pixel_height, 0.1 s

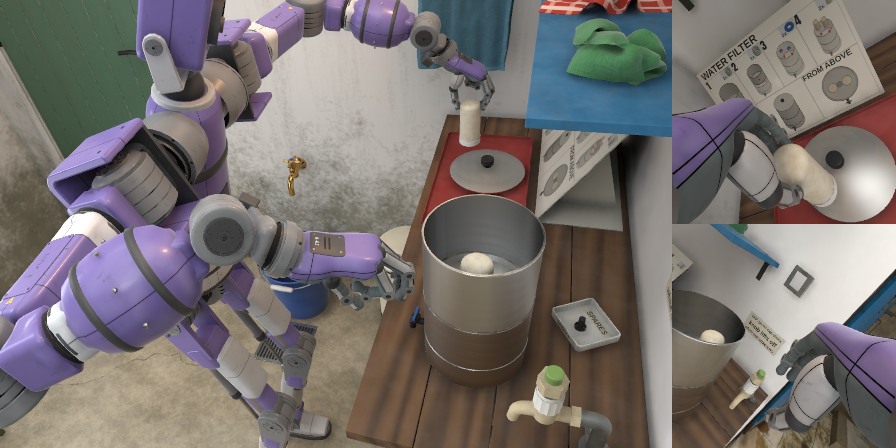R -12 530 456, 31 95 1, 95 -31 3, 42, tips 15 18 124, 23 75 126, 6 75 125, -10 40 66. L 255 729 1233, 3 100 0, -99 3 15, 43, tips 15 -18 124, 25 -77 126, 6 -75 125, -10 -43 55. Base. Camera 921, -8 66 75, 99 12 0

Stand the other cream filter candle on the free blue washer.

R376294391500500500499t500500500m500499500r500500500 L468104217499505499485t503473494i498515497m500511497r500500500 B500500500
